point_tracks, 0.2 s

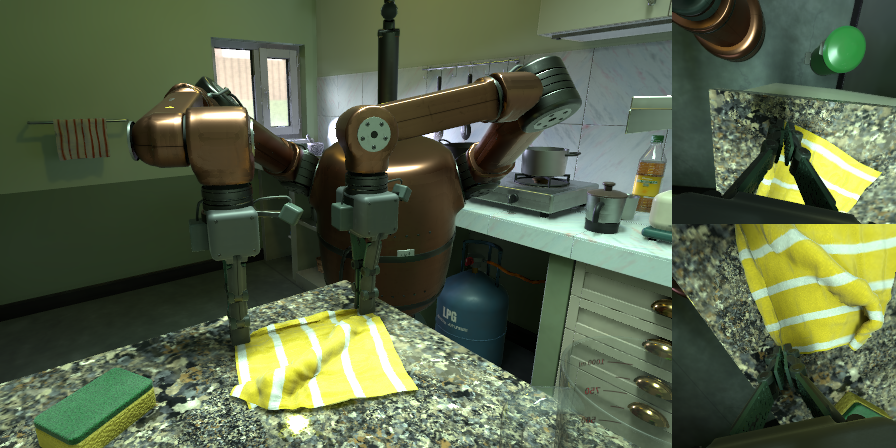R -137 149 580, 1 96 28, 36 26 -89, 3. L 46 124 659, 1 96 28, 43 25 -87, 3. Camera 1236, -1 -96 -28
0: (231.4, 248.3, 0.546)
1: (237.1, 324.0, 0.590)
2: (239.6, 331.8, 0.570)
10: (364.6, 228.6, 0.626)
11: (367.2, 302.6, 0.649)
12: (360.2, 296.7, 0.669)

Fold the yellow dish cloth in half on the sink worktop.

0: (232.1, 251.6, 0.544)
1: (237.6, 326.9, 0.589)
2: (240.4, 335.8, 0.566)
10: (366.1, 231.6, 0.622)
11: (369.0, 306.2, 0.645)
12: (361.2, 299.4, 0.667)
